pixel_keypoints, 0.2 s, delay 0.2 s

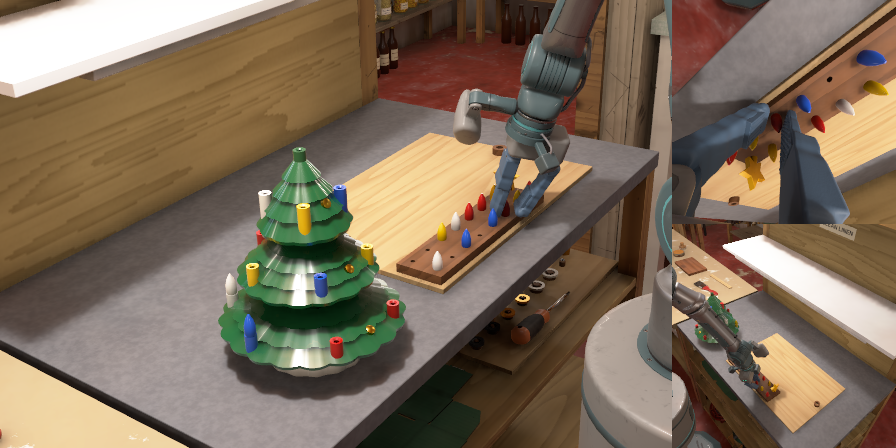R 258 -28 1474, -19 79 59, -98 -17 -9, 20. Camera 690, -6 -89 -45

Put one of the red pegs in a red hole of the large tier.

R687378501673476500655472501
